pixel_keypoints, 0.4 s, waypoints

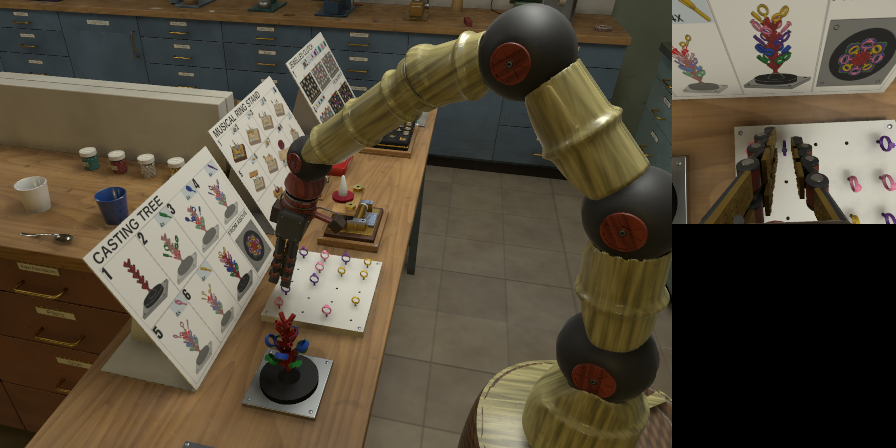R -109 101 1087, -23 78 58, 24 -53 81, 16. Base. Camera 1594, 0 -84 -55

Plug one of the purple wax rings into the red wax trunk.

R457514510443589509449573509 B500500500
